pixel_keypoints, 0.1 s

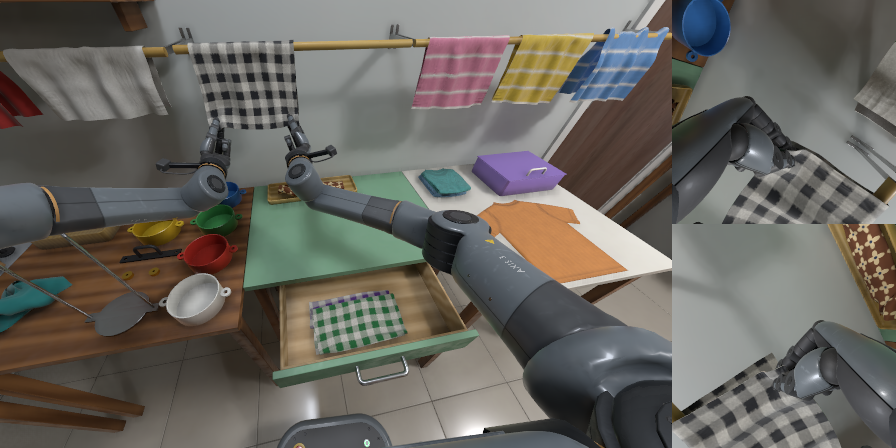R -125 -292 647, -37 -93 0, 8 -3 100, 0, tips 16 39 124, 24 50 125, 6 48 125, -13 41 58. L -325 -267 617, 11 -99 6, 37 -1 -93, 0, tips 16 -39 124, 24 -49 124, 6 -50 125, -13 -41 58. Base. Head -6 45. Camera 1356, 0 -71 -70

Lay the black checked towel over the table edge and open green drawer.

R471405476455344481456348482t504529488i499484493m500487492r500501499 L372417477378350482379355483t504470487i499515494m500514492r500500500
